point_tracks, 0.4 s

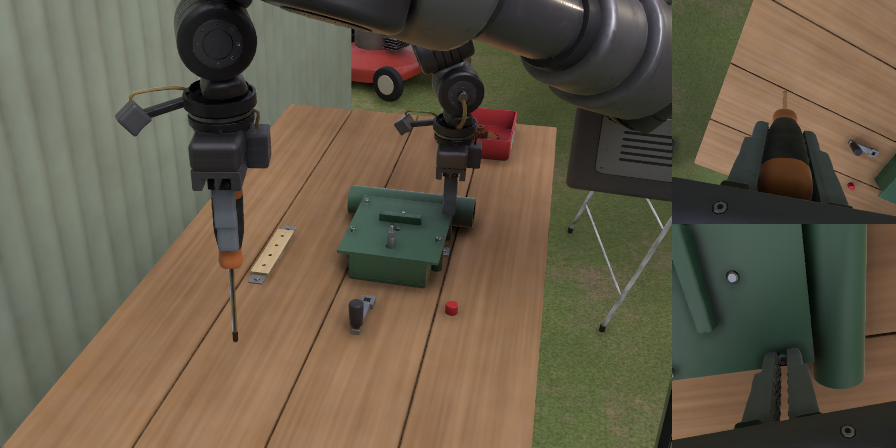R 190 -31 1388, 1 87 49, 17 -49 86, 8. L -109 6 863, 1 87 49, 3 -49 87, 29. Base. Camera 721, -1 -87 -49
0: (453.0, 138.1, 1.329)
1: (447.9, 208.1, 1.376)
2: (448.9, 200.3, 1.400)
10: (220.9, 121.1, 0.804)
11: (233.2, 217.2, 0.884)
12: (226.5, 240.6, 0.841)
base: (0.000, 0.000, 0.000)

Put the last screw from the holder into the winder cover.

0: (451.8, 139.3, 1.327)
1: (442.5, 206.7, 1.383)
2: (452.5, 204.0, 1.391)
10: (220.7, 120.8, 0.804)
11: (231.1, 223.6, 0.872)
12: (228.3, 233.4, 0.854)
